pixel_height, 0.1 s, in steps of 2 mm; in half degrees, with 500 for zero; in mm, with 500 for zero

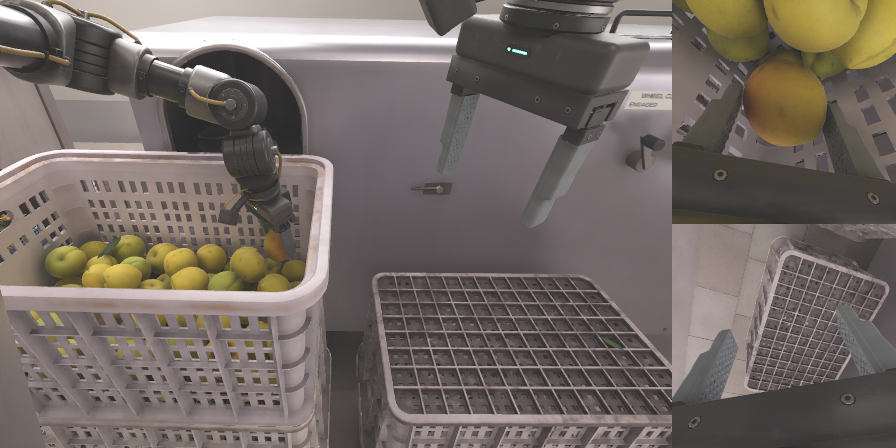R 136 135 275, -5 100 7, -52 -9 85, 83. L -110 429 584, 14 98 16, -66 -3 75, 66. Camera 1214, 1 55 84, 100 -2 0

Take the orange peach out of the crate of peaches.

R520207533504520506500 L277218421501504500497
